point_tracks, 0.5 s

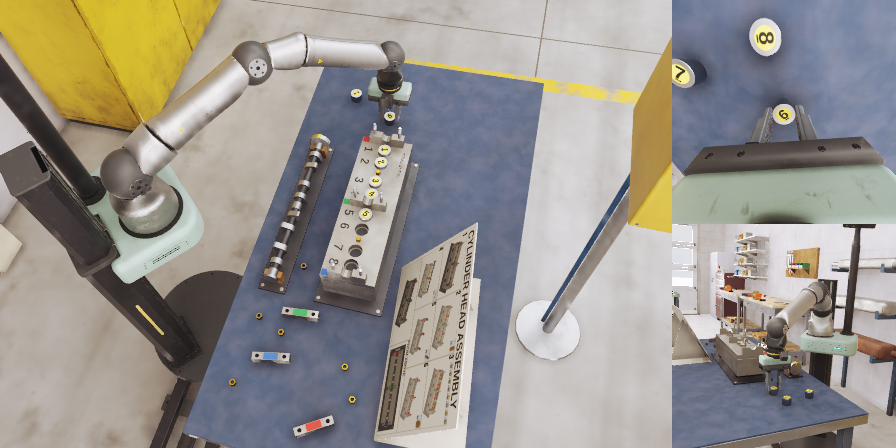R 154 -310 1706, 8 51 86, 96 19 -20, 31. Base. Camera 1347, -7 -50 -86
0: (388.9, 84.5, 1.603)
1: (380.1, 112.9, 1.711)
2: (397.8, 115.7, 1.701)
base: (0.000, 0.000, 0.000)

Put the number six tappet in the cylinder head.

0: (388.6, 68.4, 1.543)
1: (381.4, 99.2, 1.650)
2: (396.1, 101.4, 1.641)
